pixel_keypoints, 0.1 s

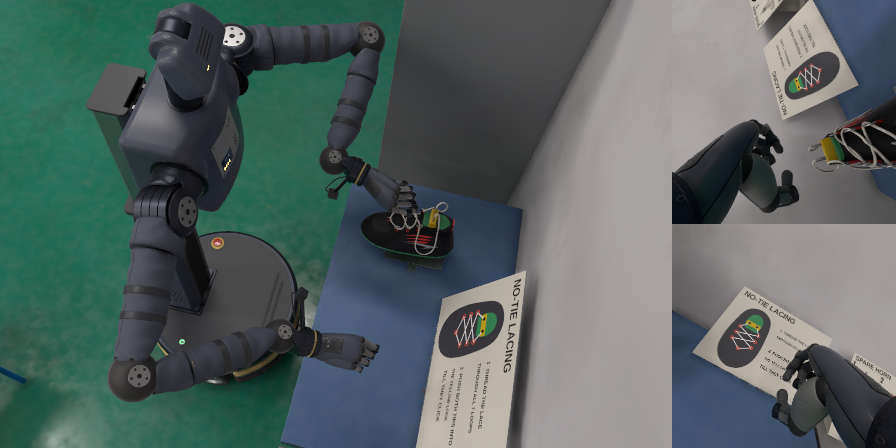R 66 294 1518, 48 38 79, 86 -4 -51, 5, tips 18 33 107, 18 61 108, 6 44 74, -10 40 66, -21 39 60. L 196 -65 1635, 91 1 42, -27 -76 59, 16, tips 18 -25 106, 17 -68 108, 6 -44 74, -10 -40 66, -22 -40 59. Base. Camera 1637, 4 -49 -87

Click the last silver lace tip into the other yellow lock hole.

R503671500523689500532690500t500499500i500500500m500500500r500500500l500500499 L532434496571435500576445501t500500500i500500500m500500499r500500500l500500500
